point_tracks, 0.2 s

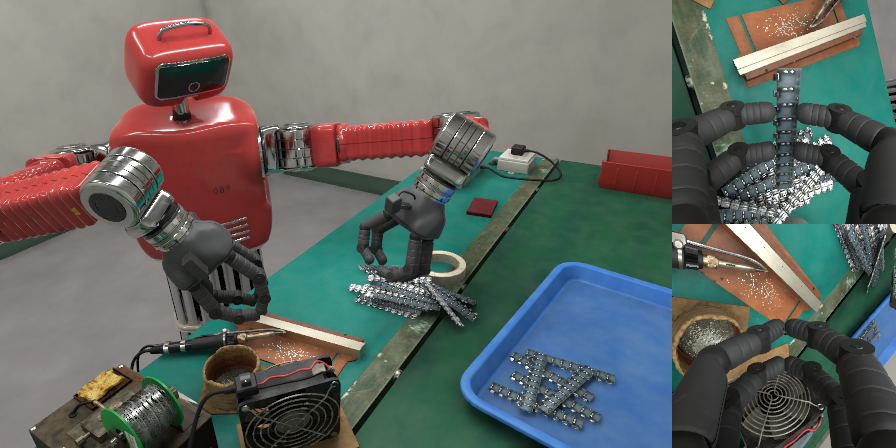R -116 111 692, 57 65 50, 78 -62 -6, 0, tips 18 -6 147, 18 9 146, -18 6 146, -18 -6 146. L 70 75 789, -49 81 32, -60 -58 55, 14, tips 18 16 130, 18 -14 130, -18 -14 130, -18 15 131. Camera 538, -5 -89 -45
0: (192.7, 248.3, 0.632)
1: (247.6, 306.0, 0.693)
2: (258.5, 297.3, 0.691)
3: (0.018, -0.006, 0.147)
4: (0.018, 0.009, 0.146)
5: (-0.018, 0.006, 0.146)
6: (-0.018, -0.006, 0.146)
10: (418.4, 208.6, 0.750)
11: (371.4, 263.2, 0.798)
12: (385.0, 276.4, 0.780)
13: (0.018, 0.016, 0.130)
14: (0.018, -0.014, 0.130)
15: (-0.018, -0.014, 0.130)
16: (-0.018, 0.015, 0.131)

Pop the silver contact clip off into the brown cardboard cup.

0: (186.1, 253.9, 0.616)
1: (233.6, 318.1, 0.676)
2: (245.8, 310.3, 0.676)
3: (0.018, 0.002, 0.142)
4: (0.018, -0.003, 0.141)
5: (-0.018, -0.004, 0.142)
6: (-0.018, 0.004, 0.142)
10: (447.1, 207.3, 0.739)
11: (406.5, 268.0, 0.787)
12: (415.5, 275.4, 0.776)
13: (0.018, 0.012, 0.128)
14: (0.018, -0.007, 0.127)
15: (-0.018, -0.007, 0.127)
16: (-0.018, 0.007, 0.126)
